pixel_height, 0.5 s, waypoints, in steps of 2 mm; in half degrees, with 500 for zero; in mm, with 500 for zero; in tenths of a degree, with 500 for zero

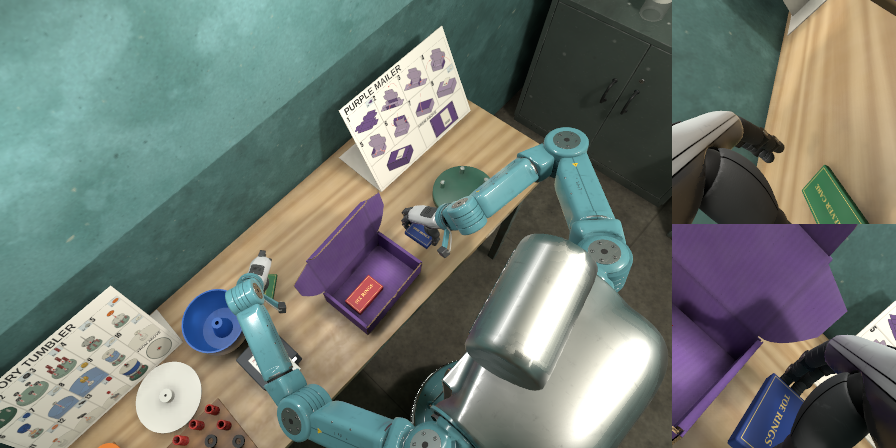R 95 1152 548, 0 100 0, -76 0 65, 70, tips 16 4 125, 21 89 126, 4 89 125. L -336 1190 447, -20 98 5, -10 3 -99, 96, tips 15 12 123, 21 -106 124, 4 -106 125. Base. Camera 2067, -10 89 45, 99 11 0

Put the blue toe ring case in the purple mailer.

R385258456500501500485t500511500i500494500m500495499 L262279439500500500500t500500500i500500500m500500499 B500500500
